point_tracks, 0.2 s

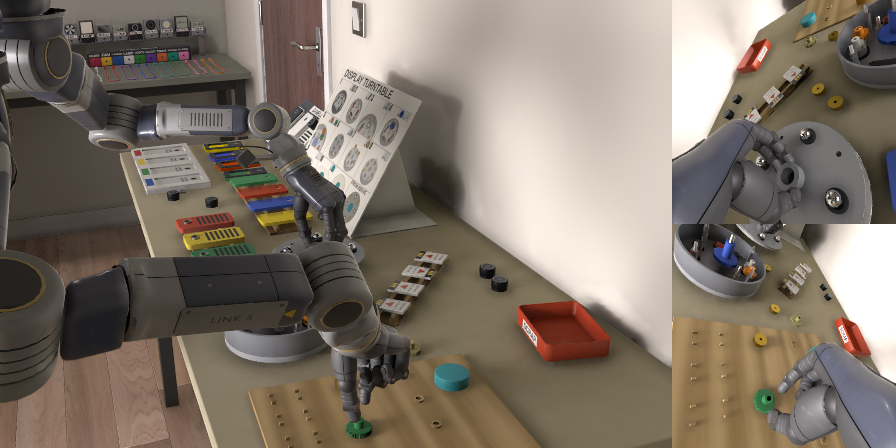R 29 213 950, 2 93 36, 38 -34 86, 10, tips 15 29 124, 16 65 126, 6 43 74, -10 40 66, -21 39 60. L -31 37 1425, 2 93 37, -81 -20 55, 24, tips 15 -26 124, 24 -65 125, 5 -65 125, -10 -43 56, -22 -42 51. Base. Camera 596, -2 -93 -36
0: (357.9, 311.8, 0.907)
1: (354.6, 408.2, 0.937)
2: (363.5, 394.7, 0.963)
3: (0.015, 0.029, 0.124)
4: (0.016, 0.065, 0.126)
5: (0.006, 0.043, 0.074)
6: (-0.010, 0.040, 0.066)
7: (-0.021, 0.039, 0.060)
10: (315.7, 179.9, 1.381)
11: (308.0, 240.9, 1.437)
12: (327.5, 246.0, 1.413)
13: (0.015, -0.026, 0.124)
14: (0.024, -0.065, 0.125)
15: (0.005, -0.065, 0.125)
16: (-0.010, -0.043, 0.056)
17: (-0.022, -0.042, 0.051)
base: (0.000, 0.000, 0.000)

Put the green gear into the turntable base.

0: (356.6, 317.5, 0.919)
1: (353.4, 412.4, 0.949)
2: (362.1, 399.0, 0.975)
5: (0.006, 0.044, 0.073)
7: (-0.021, 0.039, 0.059)
10: (315.8, 179.6, 1.381)
11: (311.2, 241.5, 1.433)
12: (324.2, 244.9, 1.417)
13: (0.018, -0.055, 0.113)
14: (0.022, -0.052, 0.121)
15: (0.005, -0.050, 0.119)
16: (-0.010, -0.043, 0.055)
17: (-0.021, -0.041, 0.052)
